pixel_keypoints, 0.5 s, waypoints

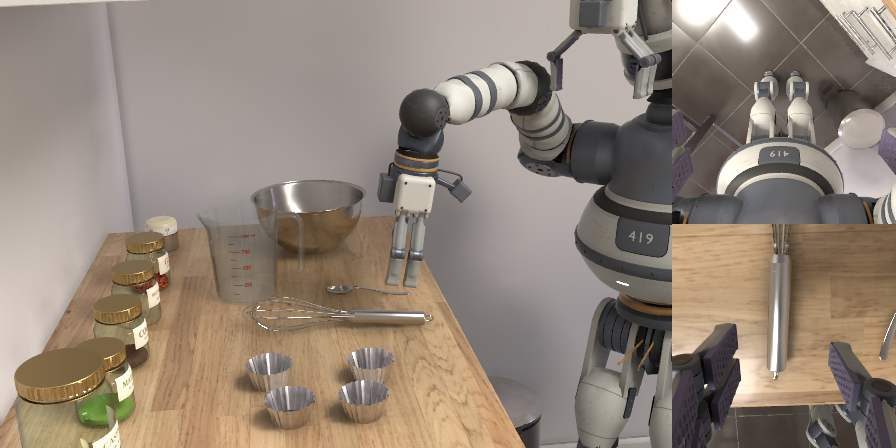R 94 62 1211, -13 94 31, -5 -32 95, 63. L 389 -194 1208, 4 95 31, -77 -17 62, 120. Camera 534, -4 -95 -31

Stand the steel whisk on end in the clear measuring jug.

R571484505561613506556583502 L764181500715300500806311500
